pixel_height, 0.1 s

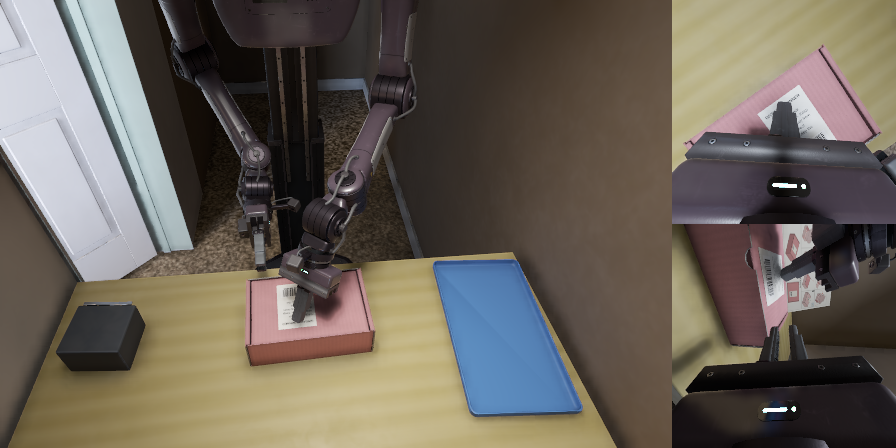R -157 714 624, 14 21 -97, 3 -98 -21, 14. L -68 729 501, -25 88 -40, -85 0 53, 0. Base. Camera 824, 1 69 72, 100 -1 0

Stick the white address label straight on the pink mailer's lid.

R254263110500500500500 L297304103500500500500 B500500500
